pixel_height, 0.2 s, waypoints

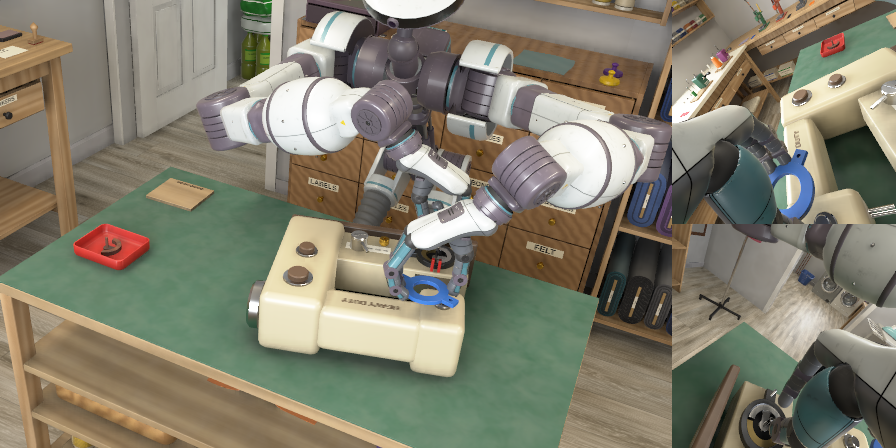R 248 709 1188, 6 100 -2, 95 -6 -31, 5, tips 22 40 153, 24 77 155, 9 54 93. L 205 707 1004, -1 100 0, 99 1 11, 65, tips 21 -12 153, 34 -97 155, 9 -97 155. Base. Camera 874, 4 52 86, 100 -8 0

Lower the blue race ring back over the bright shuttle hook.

R424208196500508501500t500500500m500500500 L425283168500500500485t500488500i499506500m500506499 B500500500
